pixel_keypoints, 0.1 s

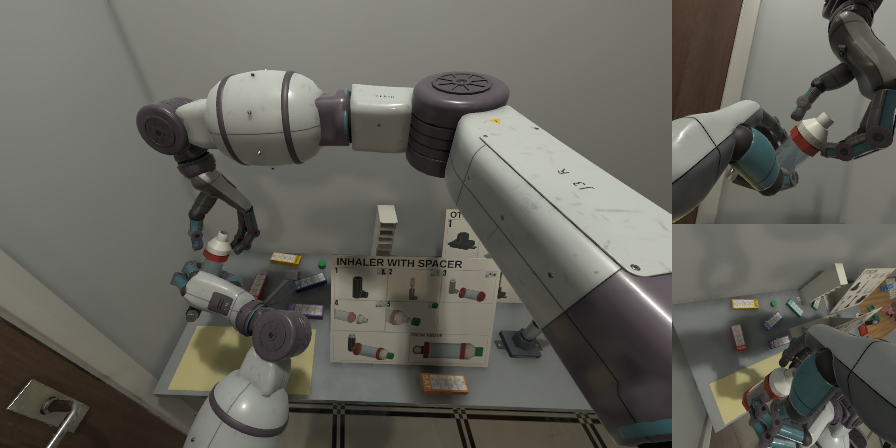R -262 43 574, -30 93 21, 77 10 63, 60, tips 21 18 153, 34 98 154, 9 99 154. L -291 115 588, -50 -11 86, 80 30 51, 40, tips 24 -25 153, 33 -86 154, 9 -85 155. Base. Camera 738, 0 -76 -65

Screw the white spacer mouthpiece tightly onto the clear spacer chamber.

R393450483365532472399522517t501499500i500501500m500500501 L378600498383576492363570505t503462488i498520494m499518493 B500500500
